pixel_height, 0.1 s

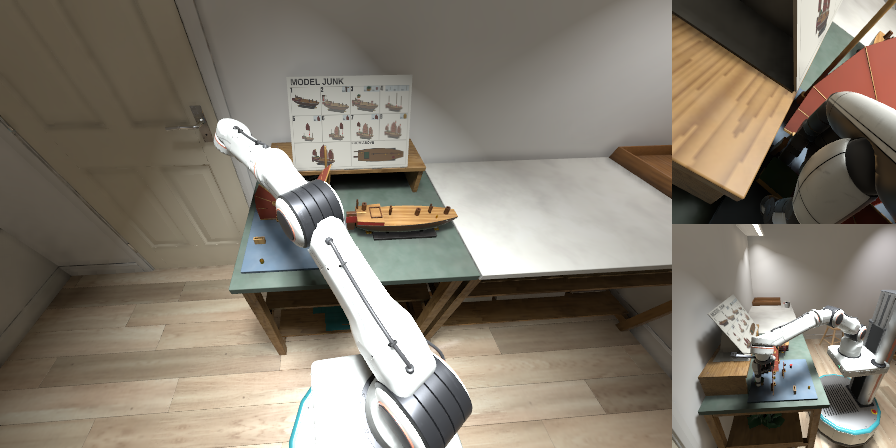R -197 604 689, -14 99 7, 99 14 7, 25, tips 21 34 176, 21 99 178, 9 61 105, -14 57 94, -30 56 85. Base. Head -8 47. Camera 648, 0 73 68, 100 0 0

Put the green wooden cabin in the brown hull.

R283199041500500500501t499500501i500499500m500500500r500500500l500500500 B500500500
